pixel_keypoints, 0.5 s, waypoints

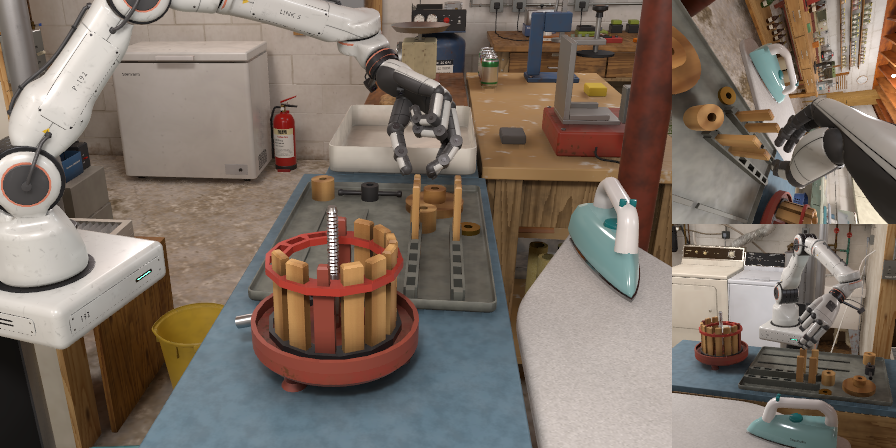R 150 -105 1225, -10 96 -26, 98 6 -19, 24, tips 22 44 177, 34 89 178, 9 89 178, -14 57 94, -31 56 84. Base. Camera 538, -2 -93 -38

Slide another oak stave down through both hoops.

R586351511570441511591443512t500500500m500499500r500500500l500500499 B500500500
